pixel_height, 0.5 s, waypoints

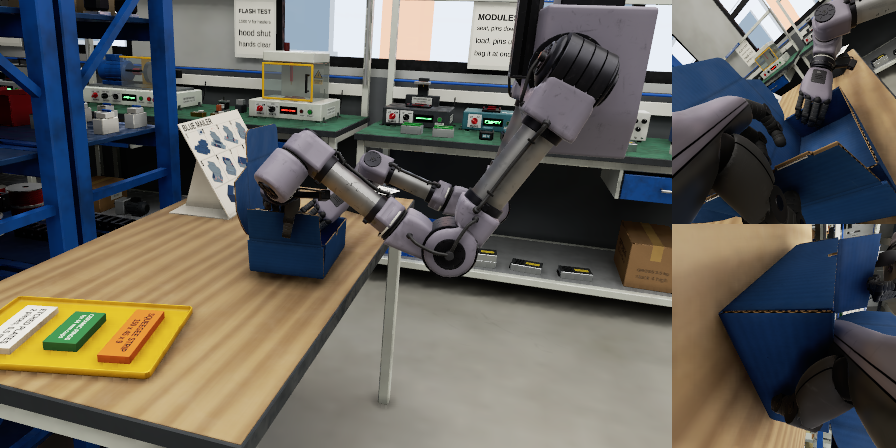R -58 469 1383, -71 69 14, -25 -6 -97, 3, tips 13 38 123, 21 56 124, 5 57 125, -12 58 121, -32 64 109. L -86 367 1137, -3 93 37, 5 38 -93, 30, tips 15 -14 109, 24 -76 110, 5 -43 75, -11 -40 66, -27 -38 59. Base. Camera 498, 1 30 95, 100 -4 0

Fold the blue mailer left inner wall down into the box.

R307237015501500501497t508539477i498480490m500487494r501496498l500500500 L286227127507496500495t503495498i500499500m500500500r500500500l500501500 B500500500
